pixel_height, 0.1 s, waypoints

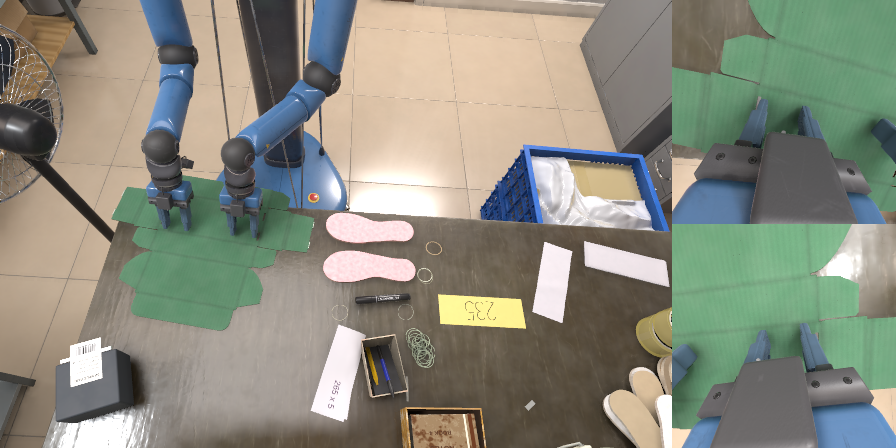R -370 954 503, -4 92 -39, -100 0 10, 45. L -196 954 487, -4 92 -39, -100 0 9, 45. Base. Camera 973, 4 88 47, 100 -5 0

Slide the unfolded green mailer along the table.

R182217013502495499501 L249221014502495500501 B500499500
